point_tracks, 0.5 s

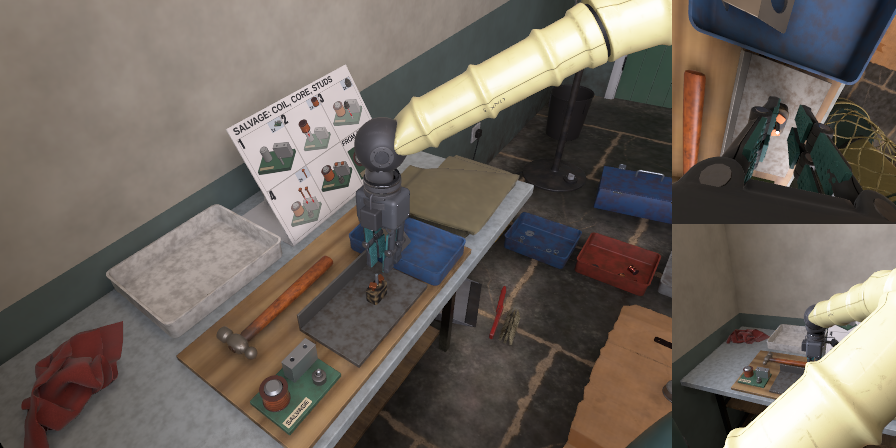R 90 58 887, 8 80 60, 81 30 -51, 22. Camera 718, -8 -78 -62
0: (381.8, 201.5, 0.815)
1: (373.6, 250.3, 0.897)
2: (392.8, 257.7, 0.876)

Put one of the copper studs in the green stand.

0: (383.0, 204.3, 0.815)
1: (374.6, 251.0, 0.901)
2: (393.2, 259.4, 0.879)
